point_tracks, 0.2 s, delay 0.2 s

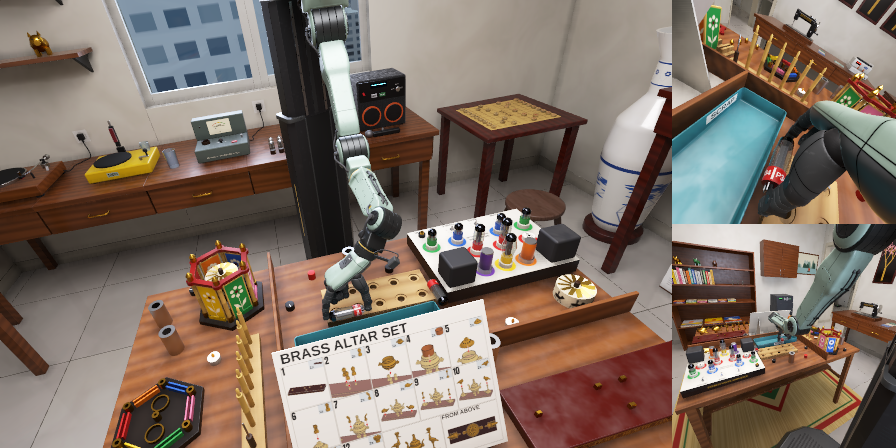R 29 233 977, 10 89 44, -97 18 -14, 67, tips 19 -3 149, 19 114 150, 8 53 76, -13 51 67. Base. Camera 818, -10 -82 -56
0: (341.6, 272.0, 0.925)
1: (361.1, 305.6, 0.983)
2: (329.9, 312.4, 0.971)
3: (0.019, -0.003, 0.149)
4: (0.019, 0.114, 0.150)
5: (0.008, 0.053, 0.076)
6: (-0.013, 0.051, 0.067)
base: (0.000, 0.000, 0.000)

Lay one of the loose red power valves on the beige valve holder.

0: (343.5, 264.6, 0.947)
1: (359.8, 298.7, 1.004)
2: (334.7, 303.8, 0.995)
3: (0.019, 0.007, 0.150)
4: (0.020, 0.104, 0.152)
